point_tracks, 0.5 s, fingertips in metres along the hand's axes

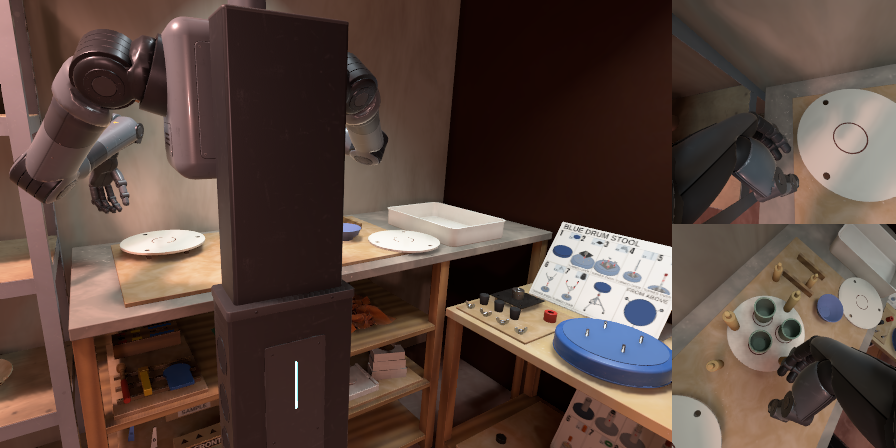R -258 -123 1338, -53 84 -6, 68 47 55, 35, tips 17 21 124, 26 73 125, 6 73 125, -15 73 121. L -618 -57 1198, 42 91 4, 80 -35 -49, 32, tips 17 -23 123, 26 -71 125, 6 -71 125, -15 -71 121. Base. Camera 1240, 2 -97 -25
0: (274.7, 153.2, 1.345)
1: (247.3, 179.8, 1.323)
2: (261.0, 188.9, 1.353)
3 thumb: (0.017, 0.021, 0.124)
4 index: (0.026, 0.073, 0.125)
5 middle: (0.006, 0.073, 0.125)
6 ring: (-0.015, 0.073, 0.121)
10: (100.7, 164.8, 1.193)
11: (124.2, 199.7, 1.185)
12: (114.3, 206.4, 1.210)
13 thumb: (0.017, -0.023, 0.123)
14 index: (0.026, -0.071, 0.125)
15 middle: (0.006, -0.071, 0.125)
16 ring: (-0.015, -0.071, 0.121)
base: (0.000, 0.000, 0.000)

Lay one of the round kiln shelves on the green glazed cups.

0: (238.3, 153.8, 1.346)
1: (210.6, 180.5, 1.331)
2: (223.8, 188.8, 1.358)
3 thumb: (0.016, 0.023, 0.123)
4 index: (0.025, 0.071, 0.125)
5 middle: (0.006, 0.071, 0.125)
6 ring: (-0.015, 0.072, 0.121)
10: (94.1, 176.1, 1.193)
11: (124.5, 209.4, 1.217)
12: (110.3, 216.5, 1.226)
13 thumb: (0.017, -0.022, 0.124)
14 index: (0.026, -0.070, 0.125)
15 middle: (0.006, -0.070, 0.125)
